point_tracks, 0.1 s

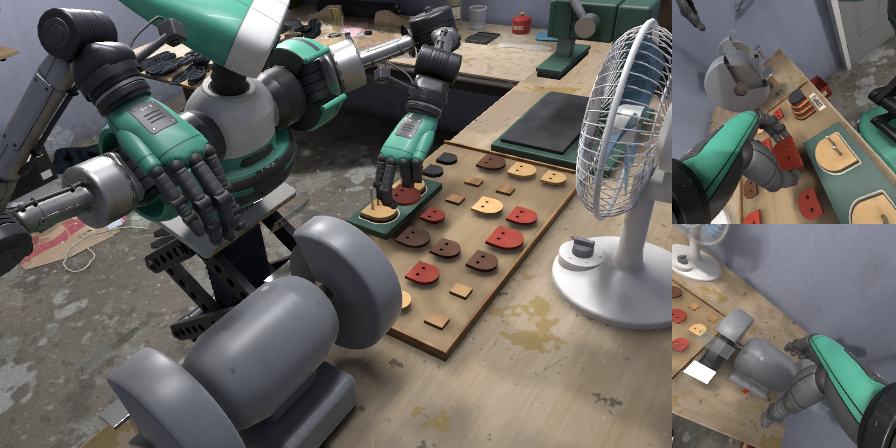R -158 -17 666, 10 81 57, 78 29 -55, 96, tips 15 -12 123, 21 106 124, 4 106 125, -13 107 122, -28 104 102. L 110 -56 1002, 9 83 55, 62 -48 62, 49, tips 15 -13 124, 24 -77 125, 6 -78 125, -10 -42 56, -22 -41 51. Base. Camera 637, -11 -82 -57
0: (170.7, 112.1, 0.597)
1: (166.8, 194.8, 0.698)
2: (232.3, 222.7, 0.634)
3: (0.015, -0.012, 0.123)
4: (0.021, 0.106, 0.124)
5: (0.004, 0.106, 0.125)
6: (-0.013, 0.107, 0.122)
7: (-0.028, 0.104, 0.102)
10: (395.9, 127.6, 0.936)
11: (409.1, 182.2, 1.024)
12: (387.2, 200.1, 0.981)
13: (0.015, -0.013, 0.124)
14: (0.024, -0.077, 0.125)
15: (0.006, -0.078, 0.125)
16: (-0.010, -0.042, 0.056)
17: (-0.022, -0.041, 0.051)
base: (0.000, 0.000, 0.000)

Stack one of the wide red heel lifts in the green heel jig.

0: (170.8, 112.2, 0.597)
1: (166.9, 195.0, 0.698)
2: (232.3, 222.9, 0.634)
10: (382.5, 119.5, 0.961)
11: (393.9, 175.0, 1.045)
12: (376.5, 188.6, 1.011)
13: (0.016, -0.028, 0.122)
14: (0.023, -0.069, 0.124)
15: (0.006, -0.070, 0.124)
17: (-0.021, -0.041, 0.051)
